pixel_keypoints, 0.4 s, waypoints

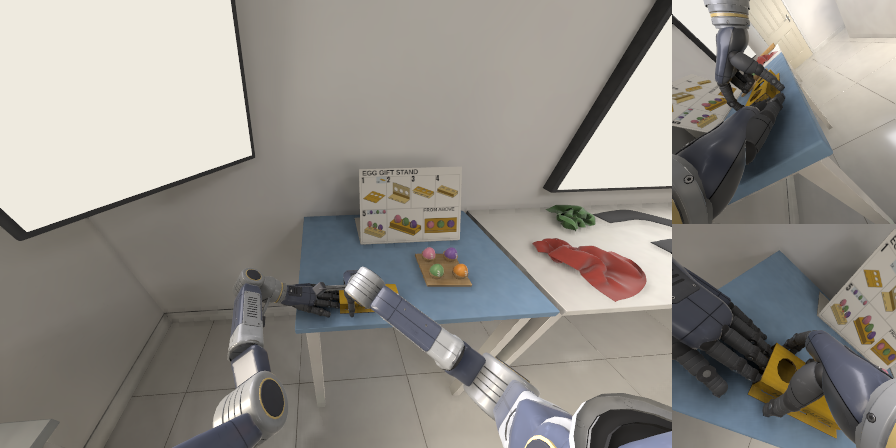R 44 229 703, 0 78 62, -4 -62 78, 87, tips 15 -7 124, 23 96 125, 6 96 125, -10 41 63, -21 39 57. L -67 290 718, 32 74 60, -94 32 11, 29, tips 56 -104 75, 27 -143 98, 5 -153 102, -17 -145 97, -40 -121 88. Camera 1437, 0 -80 -59

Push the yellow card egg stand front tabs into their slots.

R514563484515628480511579492t500502500i500502500m500501500r500500502l500500502 L464604505472638503482634506t500500500i501502501m498517515r500500500l500498497
